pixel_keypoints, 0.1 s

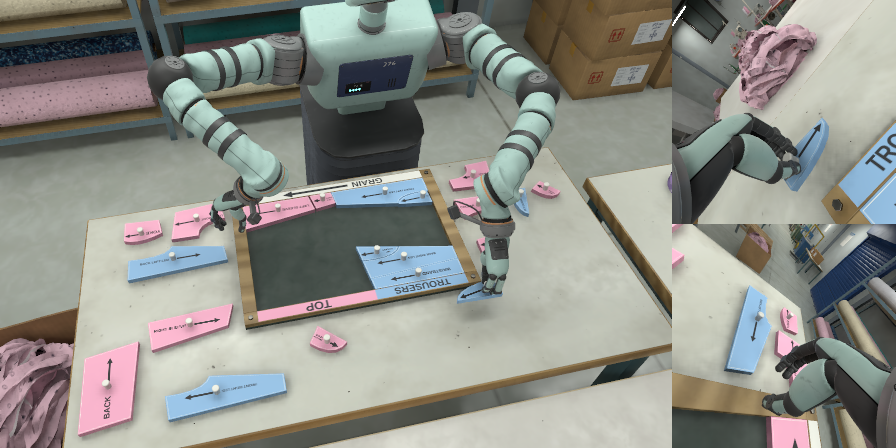R -234 6 1230, 1 65 76, -96 -20 19, 32, tips 12 17 105, 20 62 105, 5 62 105. L 307 123 1116, 1 65 76, -12 -76 64, 5, tips 13 -29 105, 20 -47 106, 6 -47 106. Base. Camera 990, -1 -65 -76

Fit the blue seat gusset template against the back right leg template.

R383448498405508498381500499t500500500i500501500m500500500 L659526504645575501648587504t500495499i500502499m500502500 B500500500
